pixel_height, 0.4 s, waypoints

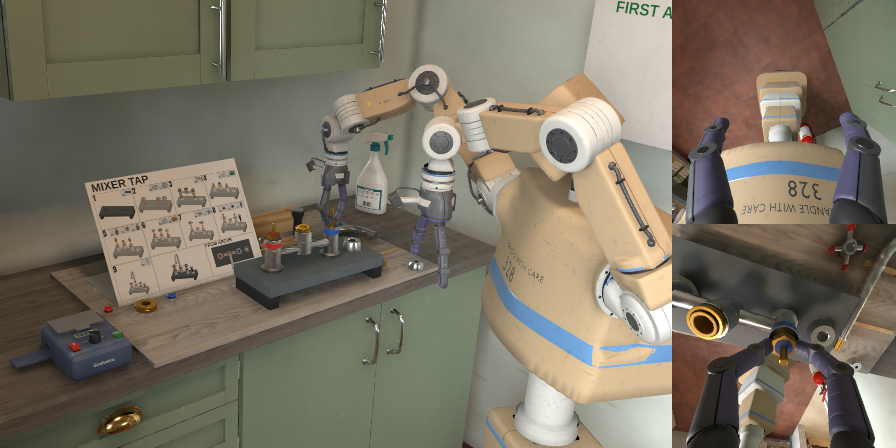R 29 688 1850, -1 100 0, 60 0 80, 19, tips 0 -18 145, 0 17 146. L 201 558 1292, 0 100 0, -24 0 97, 126, tips 0 75 146, 0 -74 147. Base. Camera 864, 2 35 93, 100 -6 0

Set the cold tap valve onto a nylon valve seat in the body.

R331217177500533500485t500533482i500455467 L428262307 B500500500
